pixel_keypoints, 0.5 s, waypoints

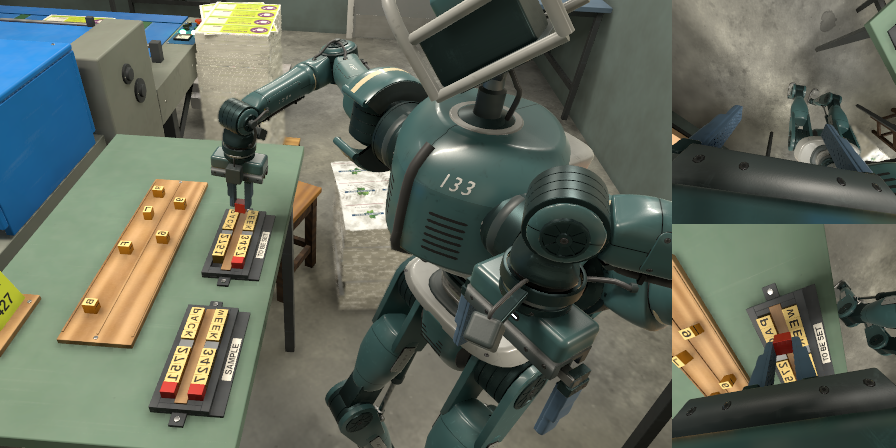R -212 -50 1146, -9 77 63, 98 18 -7, 23. L 173 156 534, -4 79 62, -50 -55 67, 110. Base. Camera 1639, 4 -79 -62

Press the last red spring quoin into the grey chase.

R382447411373516414391521418 L696601500 B500500500
